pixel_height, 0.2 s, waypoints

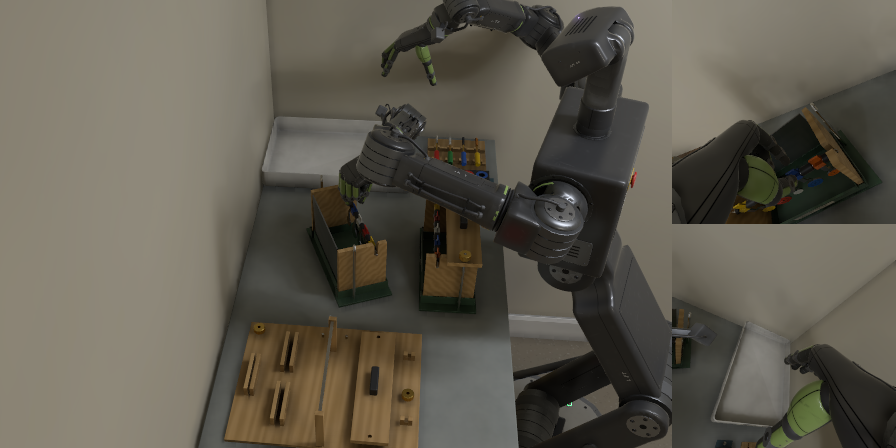R 163 1060 1701, 0 100 0, -92 0 39, 96, tips 15 -12 123, 21 106 124, 4 106 125, -13 107 122, -28 104 102. L 33 1238 1465, -5 100 -6, 94 7 33, 5, tips 15 -32 124, 16 -62 126, 6 -44 73, -10 -40 65, -22 -40 58. Base. Camera 1390, -1 67 74, 100 1 0

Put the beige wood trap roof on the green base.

R408075329500501500500 L354196159500500500501t500500500i500500500m500500501r500500501l501501502 B500500500
